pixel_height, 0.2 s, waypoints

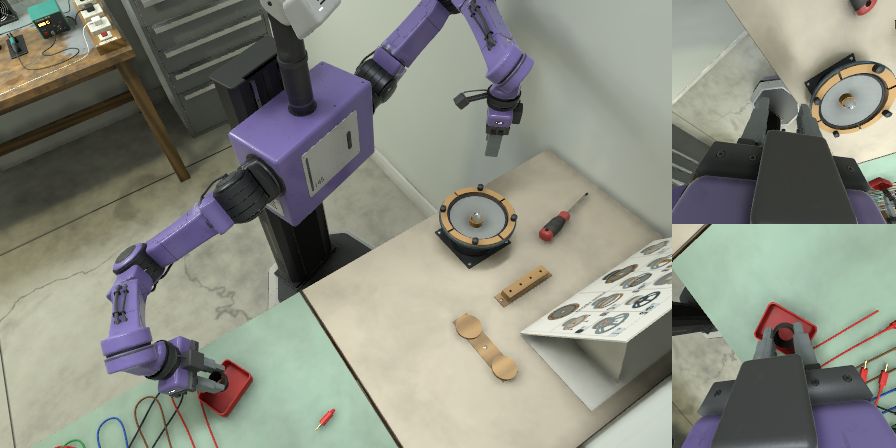R -337 915 311, 43 90 5, 12 0 -99, 28. L 289 819 815, 0 100 0, -24 0 -97, 42. Base. Camera 1000, -8 80 59, 99 10 0

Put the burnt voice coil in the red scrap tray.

R214379082500501501497 L492143181 B500500500
